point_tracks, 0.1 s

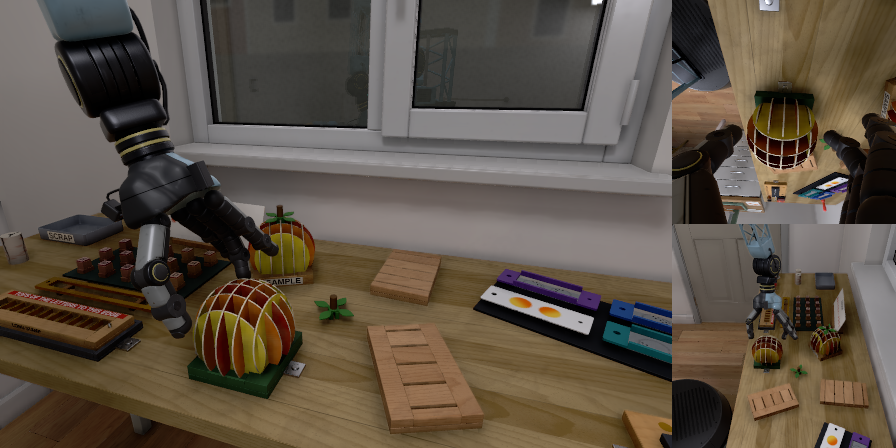R -159 83 483, 35 91 20, 30 -32 90, 111, tips 0 -69 176, 30 107 170, 0 65 178, -30 112 167. Camera 344, 0 -94 -34
0: (171.0, 201.1, 0.458)
1: (177.8, 314.3, 0.424)
2: (239.1, 265.6, 0.542)
3: (0.000, -0.069, 0.176)
4: (0.030, 0.107, 0.170)
5: (0.000, 0.065, 0.178)
6: (-0.030, 0.112, 0.167)

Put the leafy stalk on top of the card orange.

0: (167.6, 174.0, 0.447)
1: (172.6, 289.0, 0.410)
2: (238.6, 243.9, 0.532)
3: (0.000, -0.071, 0.176)
4: (0.030, 0.121, 0.160)
5: (0.000, 0.068, 0.178)
6: (-0.030, 0.120, 0.161)
